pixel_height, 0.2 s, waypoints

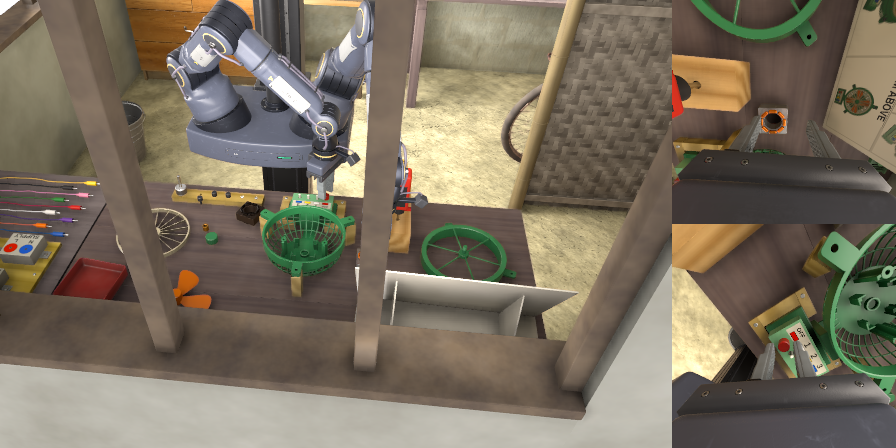R -14 998 1203, 0 100 -1, -53 -1 -85, 26. L 117 993 994, 0 100 0, -10 0 -99, 65. Base. Camera 1085, 1 68 73, 100 -1 0

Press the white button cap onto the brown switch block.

R323184111500501500500 L378244092
